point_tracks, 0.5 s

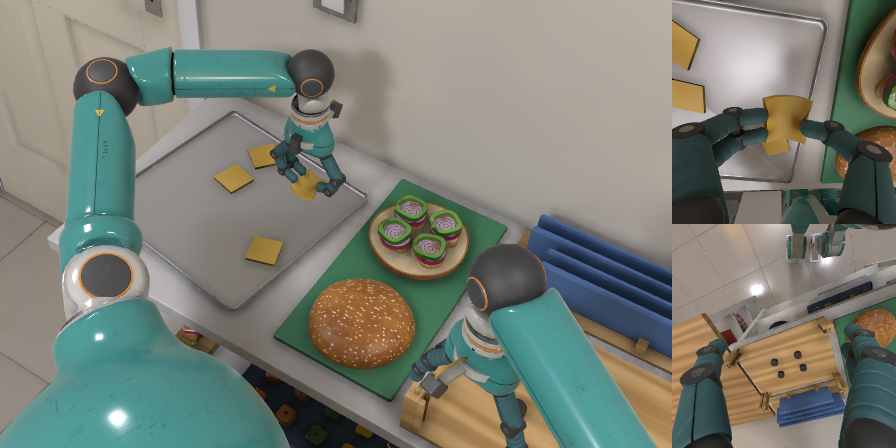R 151 211 1012, -4 67 74, -63 -59 50, 126, tips 0 -75 146, 12 74 147, -12 74 147. L -46 -67 1507, -3 67 74, 80 46 -38, 33, tips 0 25 130, 12 -24 131, -12 -24 131. Base. Camera 1168, 4 -67 -74
0: (485.4, 349.4, 0.923)
1: (515.0, 455.9, 0.975)
2: (424.2, 365.8, 1.048)
3: (0.000, -0.075, 0.146)
4: (0.012, 0.074, 0.147)
5: (-0.012, 0.074, 0.147)
10: (308.8, 129.9, 1.418)
11: (320.3, 190.0, 1.497)
12: (295.8, 176.2, 1.517)
13: (0.000, 0.025, 0.130)
14: (0.012, -0.024, 0.131)
15: (-0.012, -0.024, 0.131)
base: (0.000, 0.000, 0.000)

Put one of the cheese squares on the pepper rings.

0: (485.3, 349.2, 0.922)
1: (514.9, 455.6, 0.975)
2: (424.1, 365.5, 1.048)
10: (377.4, 154.4, 1.380)
11: (385.5, 214.0, 1.459)
12: (360.0, 201.2, 1.477)
13: (0.000, 0.024, 0.130)
14: (0.012, -0.023, 0.131)
15: (-0.012, -0.023, 0.131)
